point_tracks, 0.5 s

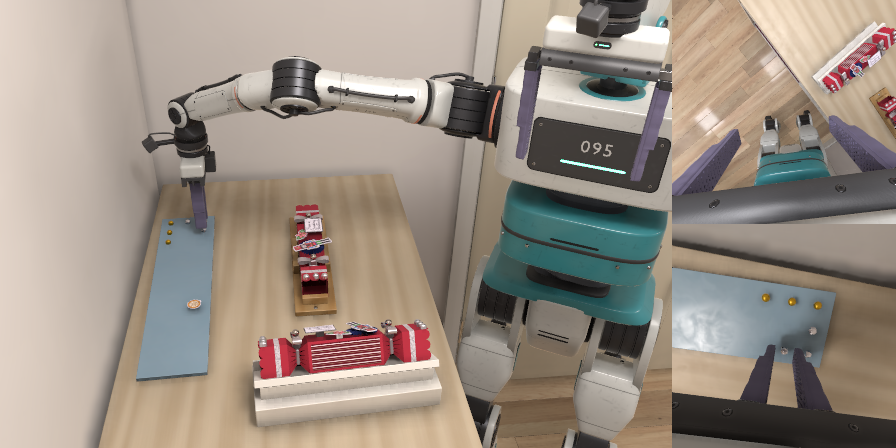R -300 -12 1491, 0 84 55, -12 -54 83, 26. L 305 -84 842, 0 83 55, -91 -23 35, 128. Base. Camera 856, 0 -83 -55
0: (194.2, 170.0, 1.426)
1: (200.0, 223.0, 1.472)
2: (200.9, 211.9, 1.510)
10: (598.0, 64.6, 0.776)
11: (518.5, 145.5, 0.868)
12: (640.4, 168.4, 0.816)
base: (0.000, 0.000, 0.000)

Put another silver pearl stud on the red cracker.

0: (195.4, 179.1, 1.438)
1: (201.1, 231.4, 1.484)
2: (202.0, 220.2, 1.523)
